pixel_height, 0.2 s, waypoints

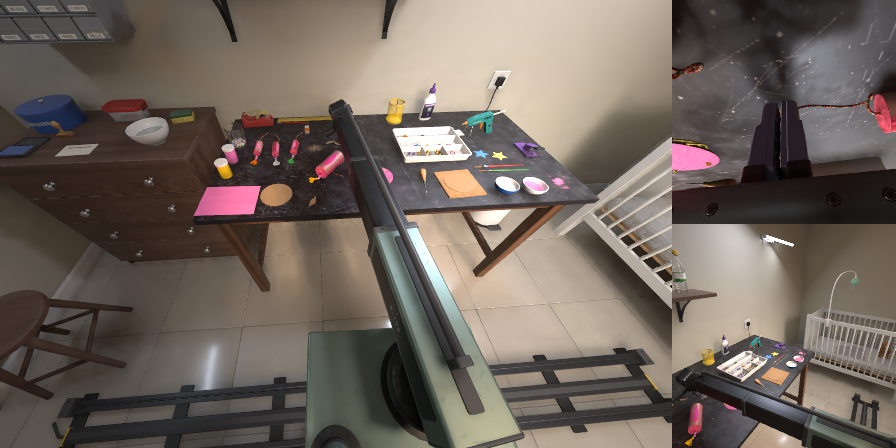R 75 576 882, 35 94 4, -9 -1 100, 2. Base. Camera 603, 0 78 62, 100 0 0

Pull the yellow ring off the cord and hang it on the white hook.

R352149030500500495498
